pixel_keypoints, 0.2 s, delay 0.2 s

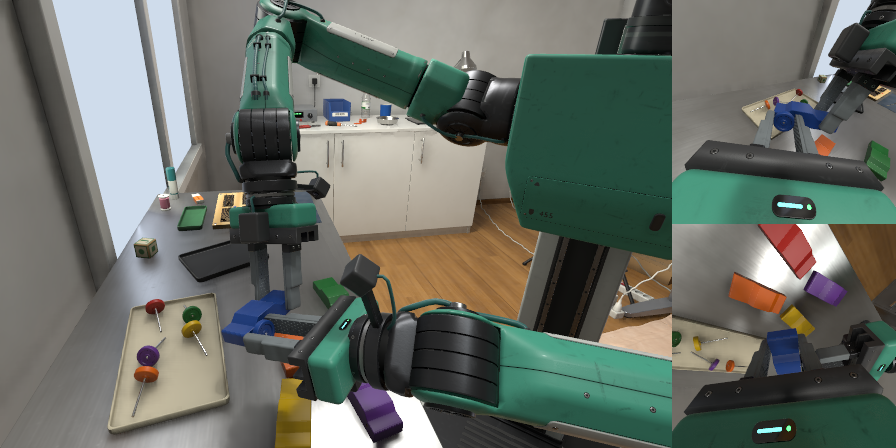R -77 96 502, 6 100 6, 85 -2 -52, 40. L -79 124 435, -87 3 49, 45 -35 82, 29. Camera 1238, 2 -91 -41

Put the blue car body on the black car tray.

R435472498427606492456611502 L524683503446637517412686490
